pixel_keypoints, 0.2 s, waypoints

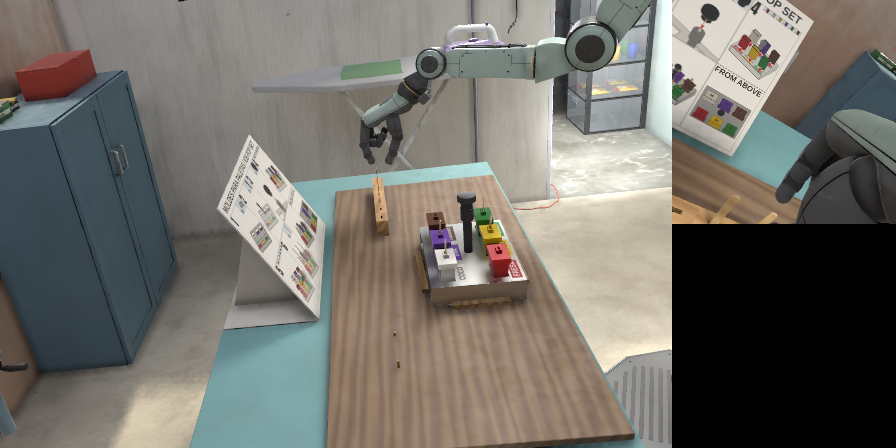R 110 -166 1606, 3 90 43, -98 -5 18, 11, tips 20 35 148, 20 77 150, 8 53 90, -13 48 80. Base. Camera 724, -12 -89 -44

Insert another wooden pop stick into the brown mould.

R541335507545404509536402508t500500500i500500500m500500500r500500500 B500500500
